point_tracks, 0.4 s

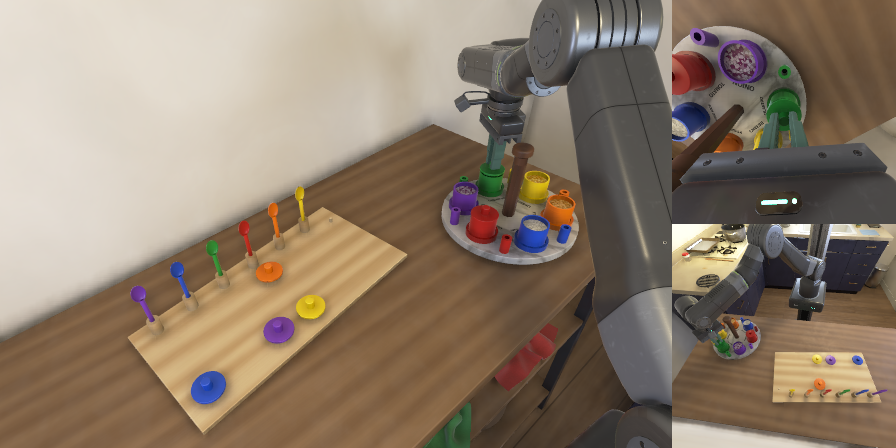R 353 -141 966, 7 77 64, -10 -63 77, 14. Base. Camera 631, -7 -77 -64
0: (501.8, 110.0, 0.889)
1: (495.5, 164.0, 0.952)
2: (489.7, 156.1, 0.979)
base: (0.000, 0.000, 0.000)

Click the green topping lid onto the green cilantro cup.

0: (501.1, 116.0, 0.897)
1: (493.7, 167.6, 0.965)
2: (490.3, 162.9, 0.981)
